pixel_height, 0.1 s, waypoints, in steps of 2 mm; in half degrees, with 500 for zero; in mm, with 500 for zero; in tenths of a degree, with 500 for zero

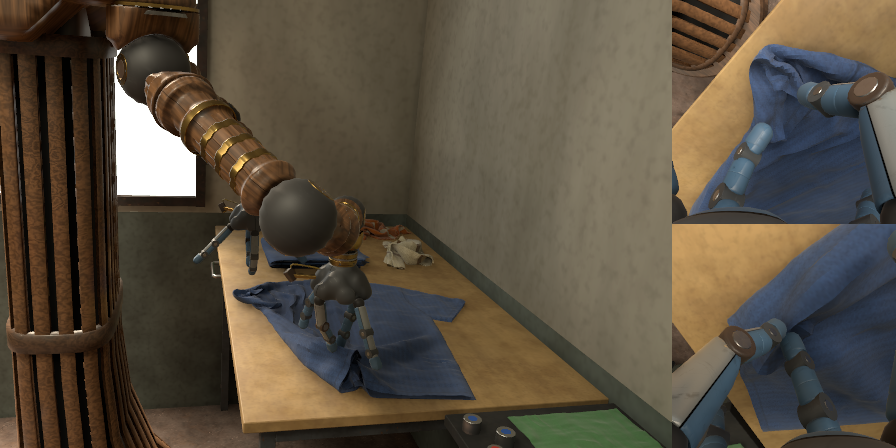R 42 600 1247, 0 100 0, 75 0 66, 0, tips 0 -11 182, 115 0 177, 0 8 183, -122 0 175. L -196 579 1649, 0 100 0, -23 0 97, 40, tips 0 30 179, 145 0 159, 0 -30 179, -145 0 159. Base. Camera 1484, 2 26 97, 100 -7 0

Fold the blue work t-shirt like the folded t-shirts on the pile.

R336341442500499501500t500539471i501500499m500447457r493500495 L264253468500500499501t500500500i502500499m500499499r498500499 B500500500
